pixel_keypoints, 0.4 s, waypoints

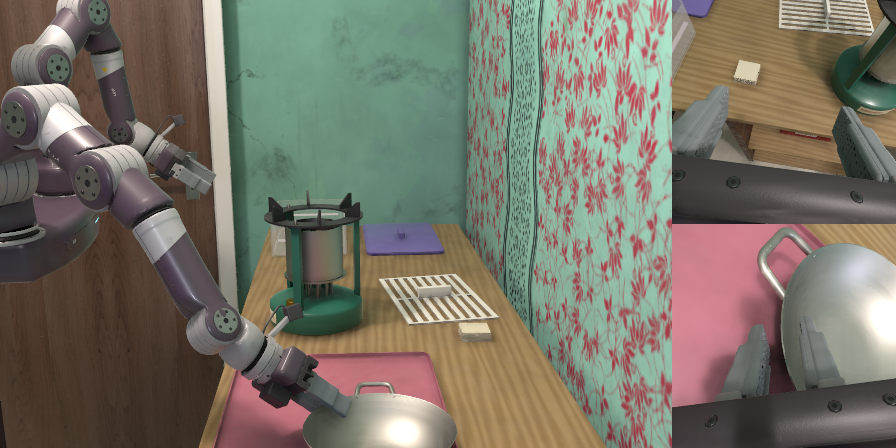R -2 277 1179, 77 58 28, 54 -35 -76, 29. L -305 -99 1846, 83 53 20, 5 28 -96, 94. Base. Camera 602, -2 -97 -24

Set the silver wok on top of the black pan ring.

R435711500494775491502772510 L327395500 B500500500
